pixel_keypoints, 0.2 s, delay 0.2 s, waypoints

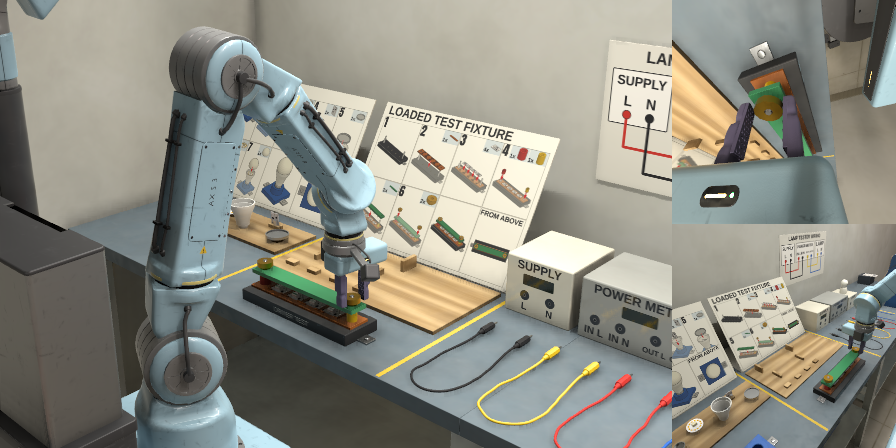R 14 123 1488, 1 93 37, -79 24 -57, 35. Camera 736, -1 -93 -37

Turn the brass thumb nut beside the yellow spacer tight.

R509509499517604498500616501
